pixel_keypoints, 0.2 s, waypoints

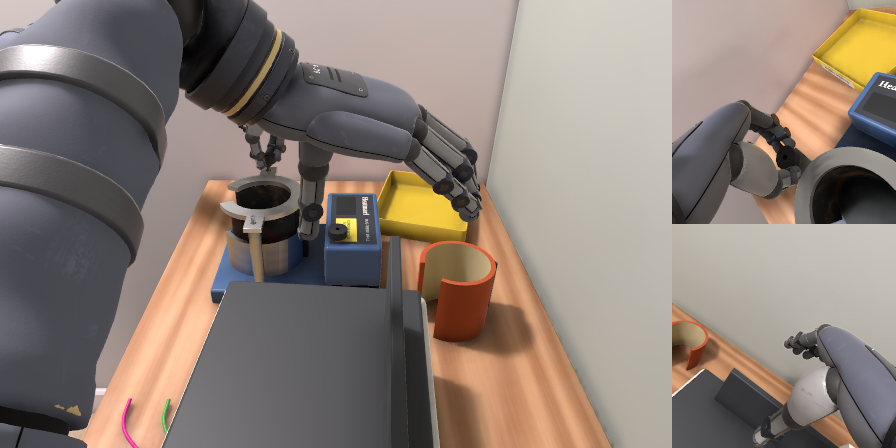R 35 -13 395, 21 74 64, 97 -25 -3, 96, tips 15 -12 123, 21 106 124, 4 106 125, -13 107 122, -28 104 102. L -113 -110 831, 1 84 54, -44 48 -76, 20, tips 15 -29 124, 24 -63 125, 7 -65 125, -10 -43 56, -22 -42 51. Base. Camera 517, 0 -84 -54

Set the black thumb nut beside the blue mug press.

R515257501 L424290500427402507435393493t501480494i498508497m499510496r500500500l500500500 B500500500
